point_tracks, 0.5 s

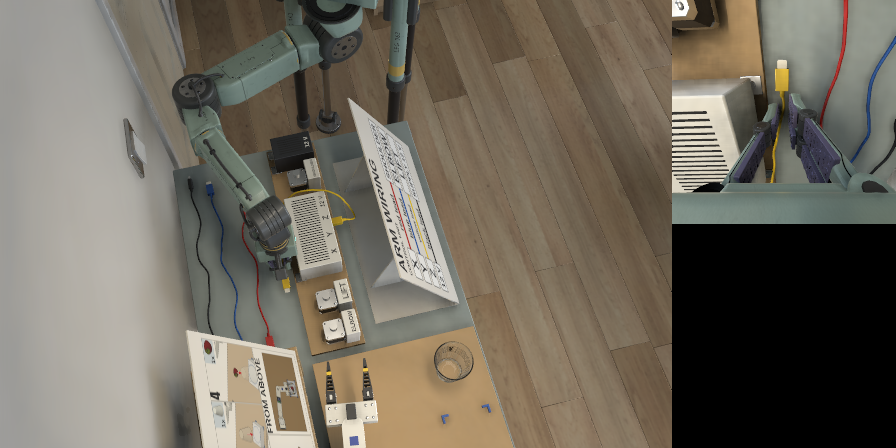R -124 92 1584, 3 42 91, -98 19 -6, 12. Base. Camera 1504, -2 -42 -91
0: (274.6, 242.6, 1.475)
1: (287.2, 262.4, 1.585)
2: (273.2, 265.1, 1.583)
base: (0.000, 0.000, 0.000)

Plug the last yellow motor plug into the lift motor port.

0: (275.1, 244.8, 1.487)
1: (285.1, 264.8, 1.596)
2: (276.4, 266.5, 1.595)
